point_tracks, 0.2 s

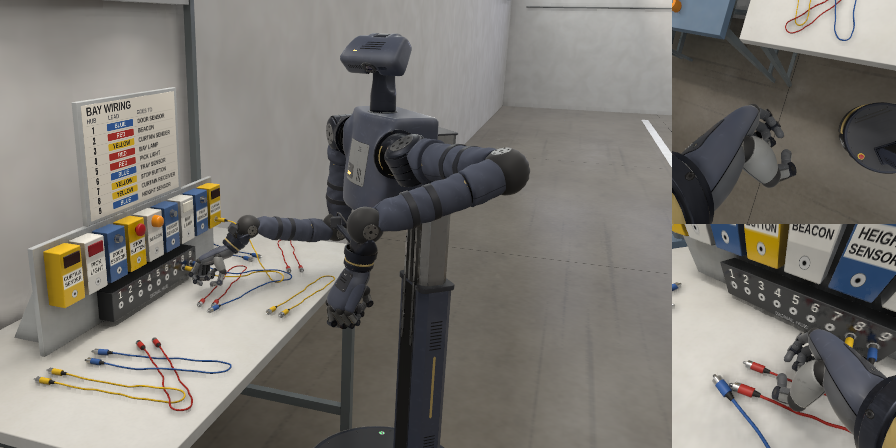R -387 190 2004, -8 98 -19, -99 -6 13, 10, tips 17 29 107, 18 65 108, 6 43 74, -10 40 66, -21 39 60. L 43 199 1398, 38 71 60, 76 -60 24, 11, tips 17 -29 107, 18 -65 107, 7 -44 74, -10 -41 66, -21 -39 59. Base. Camera 803, 2 -96 -29
0: (209.9, 247.0, 2.027)
1: (210.1, 287.0, 2.002)
2: (200.4, 286.3, 2.006)
3: (0.017, 0.029, 0.107)
4: (0.018, 0.065, 0.108)
5: (0.006, 0.043, 0.074)
6: (-0.010, 0.040, 0.066)
7: (-0.021, 0.039, 0.060)
10: (334.0, 280.5, 1.327)
11: (361.3, 313.7, 1.402)
12: (350.2, 323.0, 1.395)
13: (0.017, -0.029, 0.107)
14: (0.018, -0.065, 0.107)
15: (0.007, -0.044, 0.074)
16: (-0.010, -0.041, 0.066)
17: (-0.021, -0.039, 0.059)
base: (0.000, 0.000, 0.000)

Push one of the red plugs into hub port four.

0: (207.6, 253.7, 2.015)
1: (207.7, 294.0, 1.990)
2: (197.9, 293.3, 1.994)
3: (0.018, 0.029, 0.106)
4: (0.018, 0.066, 0.107)
5: (0.006, 0.044, 0.074)
6: (-0.010, 0.040, 0.067)
10: (333.9, 280.6, 1.327)
11: (361.2, 313.8, 1.402)
12: (350.2, 323.1, 1.395)
13: (0.017, -0.029, 0.106)
14: (0.017, -0.065, 0.107)
